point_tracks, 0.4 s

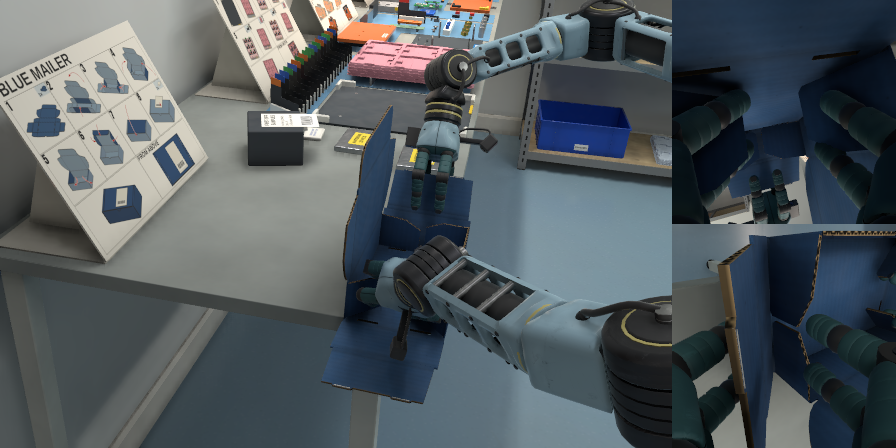R 148 -29 1172, -17 98 -11, -20 -14 -97, 30, tips 19 -25 130, 19 21 130, -19 21 130, -19 -25 130. L 85 96 1010, -10 18 98, -96 -28 -4, 42, tips 18 30 131, 19 -29 131, -19 -29 131, -19 30 131. Base. Camera 592, 4 -88 -47
0: (439.5, 132.0, 1.185)
1: (429.0, 207.3, 1.196)
2: (426.6, 202.1, 1.148)
3: (0.019, -0.025, 0.130)
4: (0.019, 0.021, 0.130)
5: (-0.019, 0.021, 0.130)
6: (-0.019, -0.025, 0.130)
10: (414.2, 284.4, 0.892)
11: (374.9, 286.8, 1.008)
12: (418.3, 299.4, 1.011)
13: (0.018, 0.030, 0.131)
14: (0.019, -0.029, 0.131)
15: (-0.019, -0.029, 0.131)
16: (-0.019, 0.030, 0.131)
base: (0.000, 0.000, 0.000)

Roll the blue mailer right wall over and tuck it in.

0: (433.0, 136.4, 1.107)
1: (424.2, 210.9, 1.157)
2: (420.2, 216.4, 1.115)
3: (0.019, -0.023, 0.130)
4: (0.019, 0.018, 0.129)
5: (-0.019, 0.019, 0.129)
6: (-0.019, -0.022, 0.130)
10: (412.5, 289.7, 0.895)
11: (366.3, 289.7, 1.010)
12: (423.8, 306.1, 1.014)
13: (0.019, 0.034, 0.131)
14: (0.019, -0.045, 0.131)
15: (-0.019, -0.024, 0.130)
16: (-0.019, 0.028, 0.131)
